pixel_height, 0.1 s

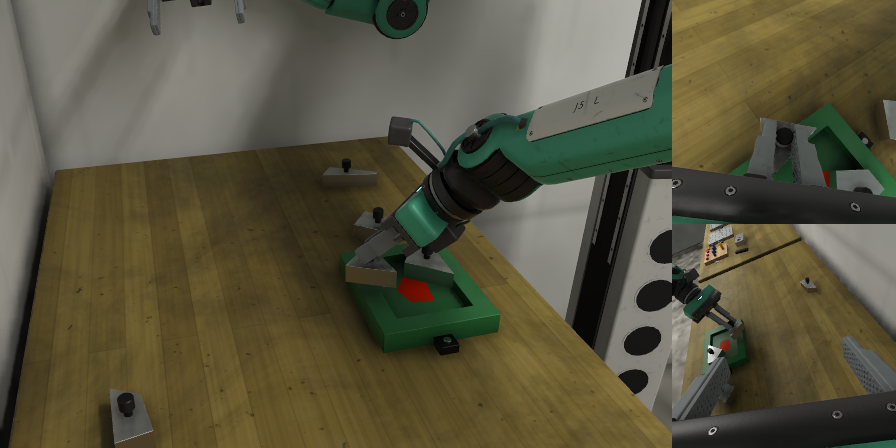R -195 219 987, 15 48 -86, -99 12 -11, 110. L 47 428 705, -61 72 33, 47 0 88, 15. Camera 522, 0 49 87, 100 -1 0

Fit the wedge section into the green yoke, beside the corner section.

R197017303500500500500 L375240096500519501485
